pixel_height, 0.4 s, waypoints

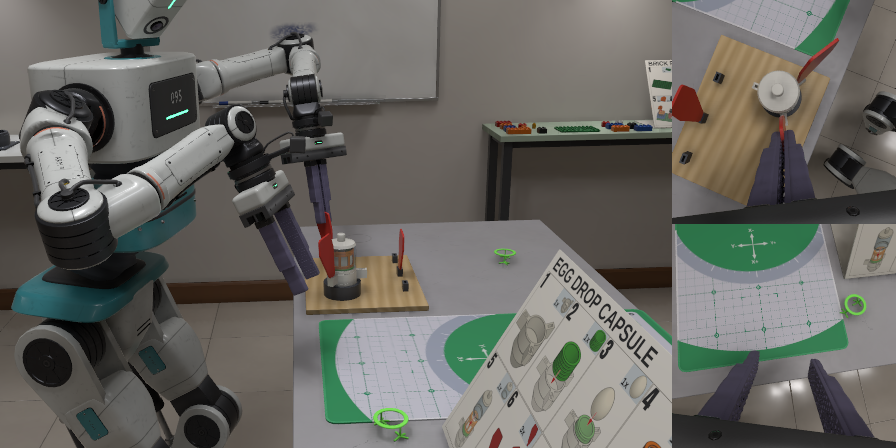R -56 423 1103, 41 91 -9, -23 0 -97, 60. L -33 430 1468, 13 97 -19, -83 0 -55, 3. Base. Camera 589, 0 29 96, 100 1 0

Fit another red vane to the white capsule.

L322218155500500500497 B500500500
